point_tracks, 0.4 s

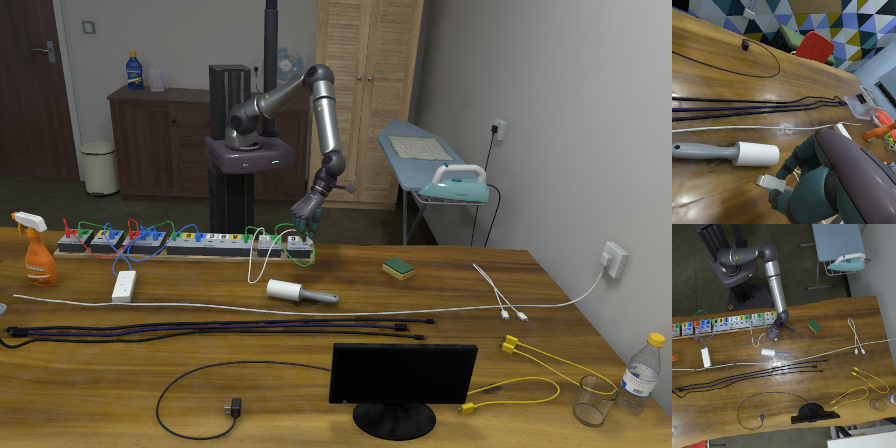R -89 39 1570, -8 89 44, -68 28 -68, 4, tips 16 34 124, 16 60 126, 7 45 63, -10 43 56, -22 42 51. Base. Camera 1647, 7 -90 -43
0: (308.2, 200.2, 1.517)
1: (308.8, 234.7, 1.578)
2: (303.3, 236.9, 1.562)
3: (0.016, 0.034, 0.124)
4: (0.016, 0.060, 0.126)
5: (0.007, 0.045, 0.063)
6: (-0.010, 0.043, 0.056)
7: (-0.022, 0.042, 0.051)
base: (0.000, 0.000, 0.000)

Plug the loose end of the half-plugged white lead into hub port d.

0: (274.8, 196.6, 1.536)
1: (270.7, 222.4, 1.624)
2: (264.9, 223.5, 1.615)
3: (0.018, 0.052, 0.117)
4: (0.019, 0.042, 0.119)
